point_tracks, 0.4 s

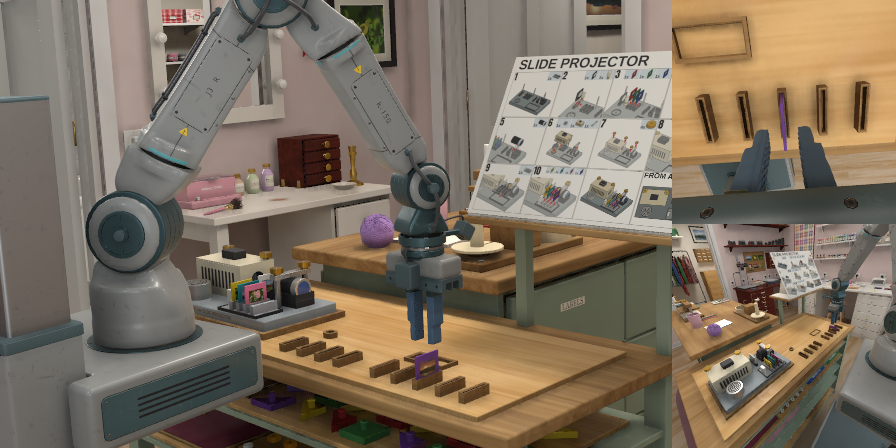R 134 163 1478, 5 98 17, 68 9 -73, 24. Base. Camera 505, -5 -98 -17
0: (421.8, 253.6, 1.458)
1: (414.0, 329.9, 1.494)
2: (436.0, 334.9, 1.462)
base: (0.000, 0.000, 0.000)

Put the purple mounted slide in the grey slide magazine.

0: (421.9, 269.8, 1.463)
1: (414.2, 345.4, 1.499)
2: (435.9, 350.8, 1.467)
